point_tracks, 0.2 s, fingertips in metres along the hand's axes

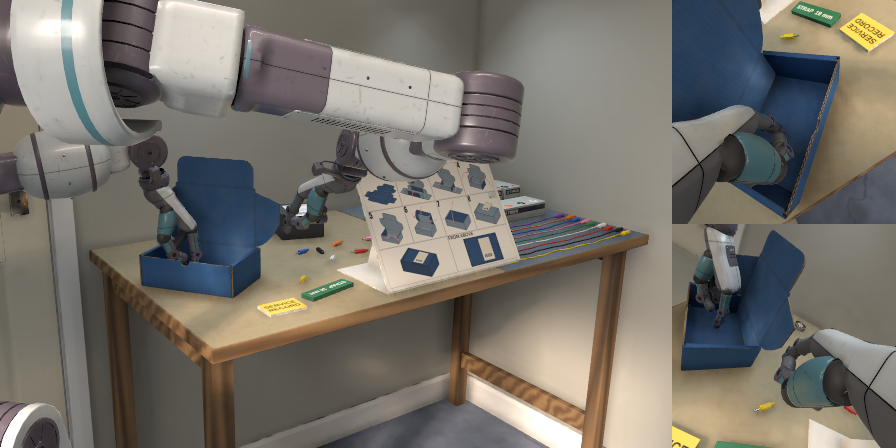R -52 30 1565, -10 95 29, -54 -30 79, 0, tips 44 96 117, 40 136 150, 7 50 80. L -387 85 1589, -37 93 1, -76 -29 -58, 0, tips 44 -95 117, 40 -136 150, 8 -50 80. Base. Camera 557, 1 -96 -26
0: (316.5, 183.2, 1.531)
1: (313.6, 238.2, 1.557)
2: (308.9, 235.3, 1.573)
3 thumb: (0.044, 0.096, 0.117)
4 index: (0.040, 0.136, 0.150)
5 middle: (0.007, 0.050, 0.080)
10: (179.1, 210.9, 1.588)
11: (155.1, 260.4, 1.584)
12: (163.3, 262.8, 1.595)
13 thumb: (0.044, -0.095, 0.117)
14 index: (0.040, -0.136, 0.150)
15 middle: (0.008, -0.050, 0.080)
base: (0.000, 0.000, 0.000)

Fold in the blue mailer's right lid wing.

0: (310.1, 188.2, 1.545)
1: (301.8, 241.6, 1.575)
2: (297.5, 238.1, 1.590)
10: (178.9, 217.9, 1.592)
11: (155.1, 267.3, 1.588)
12: (163.3, 269.6, 1.600)
14 index: (0.040, -0.137, 0.149)
